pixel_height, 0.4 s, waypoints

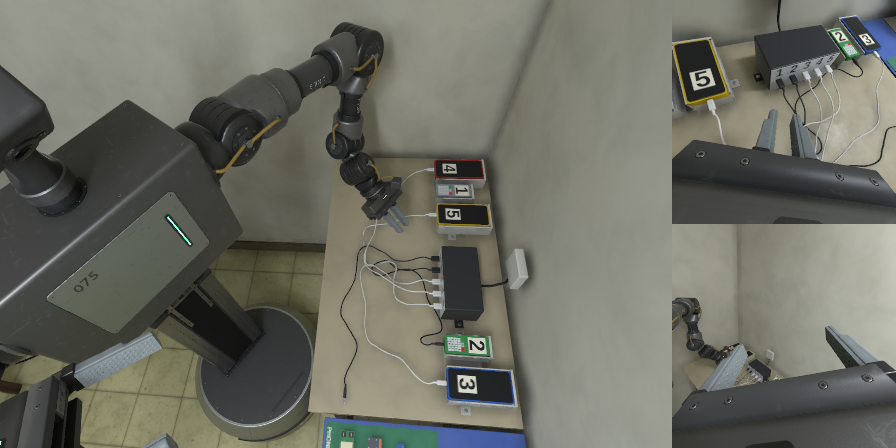R -189 358 51, 86 7 50, 48 -41 -77, 110. L 114 969 569, 56 69 -45, -62 0 -78, 19. Base. Camera 1104, -6 86 51, 100 7 0

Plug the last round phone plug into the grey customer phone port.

R150391746 L382271135499532499500 B500500500
